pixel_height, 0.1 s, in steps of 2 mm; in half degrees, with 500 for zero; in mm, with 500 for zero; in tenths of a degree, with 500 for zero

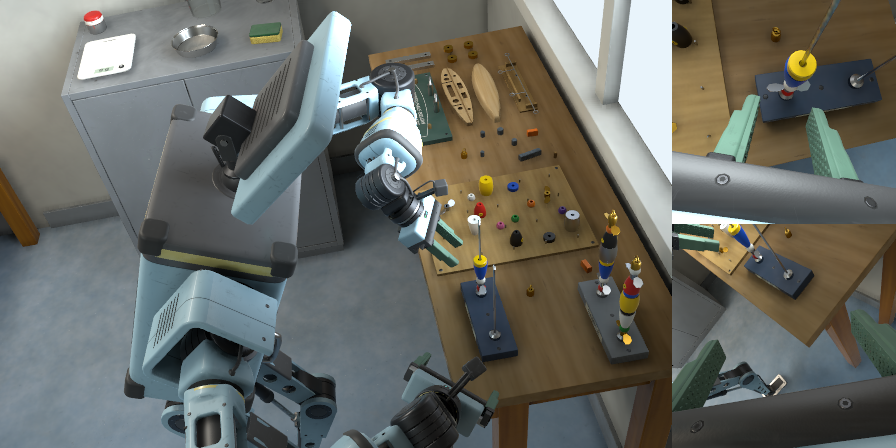R 36 1055 695, 28 60 75, 82 26 -51, 110. L 62 1130 1041, 61 78 -16, -27 1 -96, 42. Base. Camera 2126, -11 70 71, 99 15 0

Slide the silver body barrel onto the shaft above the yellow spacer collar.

R457378535 L456241494500500500500 B500500500
